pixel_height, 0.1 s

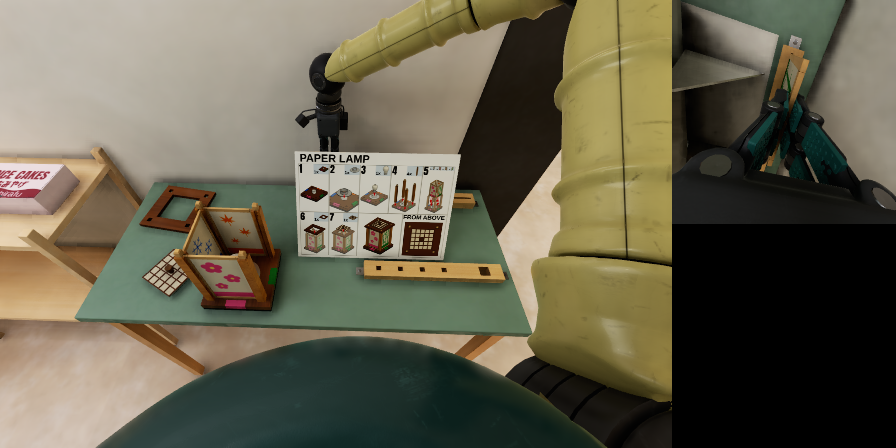R -19 553 691, 0 100 0, 3 0 100, 4. Base. Head -15 52. Camera 745, 0 78 62, 100 0 0

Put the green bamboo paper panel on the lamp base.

R329151205500500500496 B500500500
